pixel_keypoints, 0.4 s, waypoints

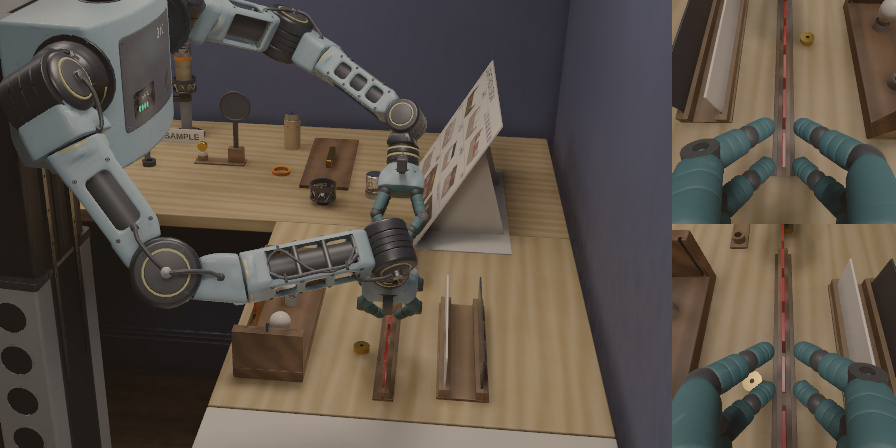R 86 123 1556, 6 40 91, 99 6 -9, 14, tips 19 -15 131, 19 15 131, -19 15 131, -19 -15 131. L 110 24 1751, -8 97 -23, -99 -6 9, 14, tips 18 15 131, 19 -15 131, -19 -15 131, -19 15 131. Base. Camera 895, 1 -90 -44

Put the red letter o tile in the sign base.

R550611513544647512560649513t500505500i500494500m500494500r500506500 L565423500549518500571519500t500501500i500500499m500499500r500500500 B500500500
